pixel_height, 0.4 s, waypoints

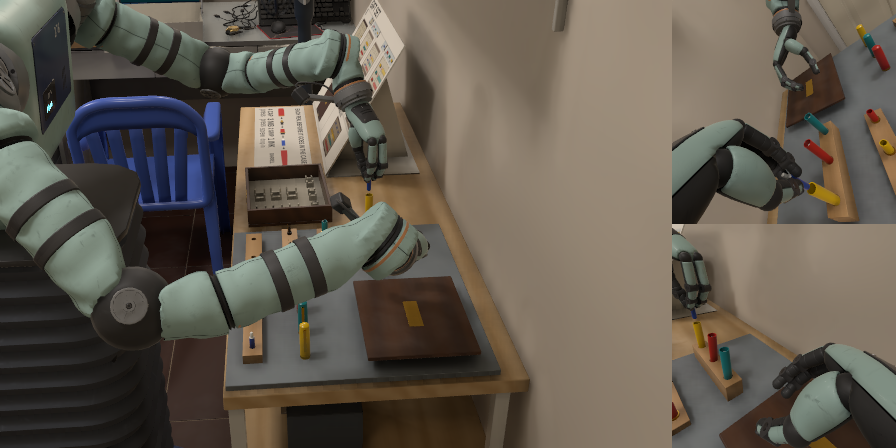R 73 574 925, -32 77 56, 87 0 50, 31, tips 13 18 105, 20 61 105, 5 61 106. L 52 535 1138, 4 100 -5, -57 6 82, 0, tips 13 -32 104, 20 -45 105, 6 -45 105. Base. Camera 661, 0 48 88, 100 0 0

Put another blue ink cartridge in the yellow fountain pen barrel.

R387262087499499500501t500500500i500502500m500499500 L368179116497500503500t500494499i500501499m500502499 B501501500
